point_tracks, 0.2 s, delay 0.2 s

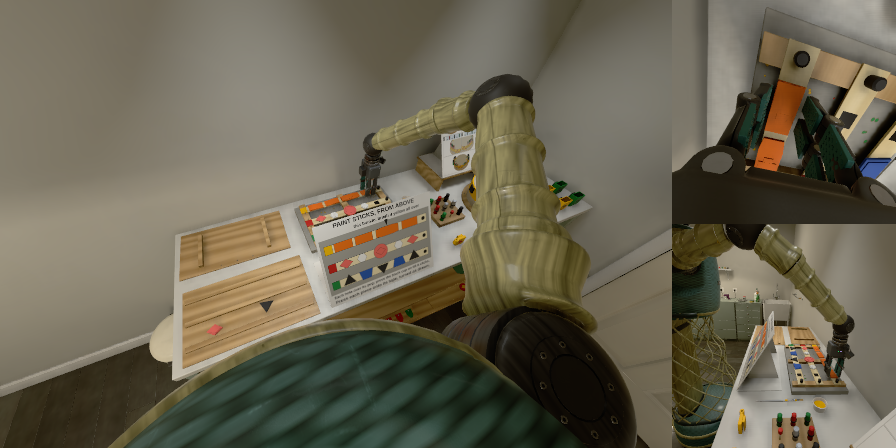R 149 -164 1130, 0 65 76, 37 70 -60, 39. Base. Head -27 50. Camera 819, 0 -65 -76
0: (369.7, 166.5, 1.039)
1: (364.0, 184.0, 1.148)
2: (369.7, 191.8, 1.112)
base: (0.000, 0.000, 0.000)
head: (-0.470, 0.868)

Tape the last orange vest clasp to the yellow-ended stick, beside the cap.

0: (370.0, 164.9, 1.033)
1: (364.3, 182.6, 1.141)
2: (370.0, 190.4, 1.106)
